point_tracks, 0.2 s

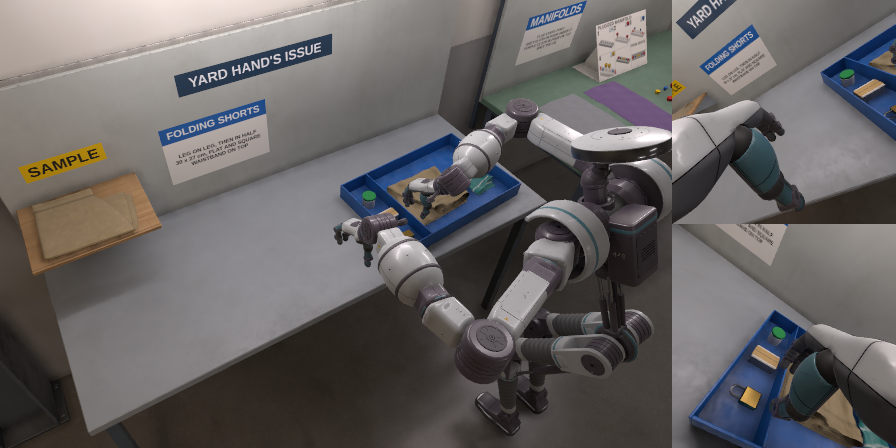R 301 -59 1914, -4 67 74, -58 -62 53, 57, tips 21 19 153, 30 96 154, 6 97 155. L 64 84 1675, -2 68 74, 61 59 -53, 105, tips 21 5 153, 30 -121 155, 6 -120 155. Base. Camera 2328, 2 -68 -73
0: (420.4, 184.0, 1.826)
1: (422.0, 213.5, 1.894)
2: (408.4, 201.2, 1.935)
3: (0.021, 0.019, 0.153)
4: (0.030, 0.096, 0.154)
5: (0.006, 0.097, 0.155)
10: (356.3, 224.0, 1.586)
11: (366.6, 260.7, 1.642)
12: (342.7, 237.0, 1.708)
13: (0.021, 0.005, 0.153)
14: (0.030, -0.121, 0.155)
15: (0.006, -0.120, 0.155)
base: (0.000, 0.000, 0.000)

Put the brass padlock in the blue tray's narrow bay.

0: (429.2, 175.4, 1.828)
1: (431.1, 205.4, 1.896)
2: (416.5, 192.9, 1.938)
3: (0.021, 0.017, 0.153)
4: (0.030, 0.099, 0.154)
5: (0.006, 0.099, 0.155)
10: (356.5, 223.8, 1.586)
11: (366.6, 260.5, 1.642)
12: (342.8, 236.9, 1.707)
13: (0.021, 0.004, 0.153)
14: (0.030, -0.120, 0.155)
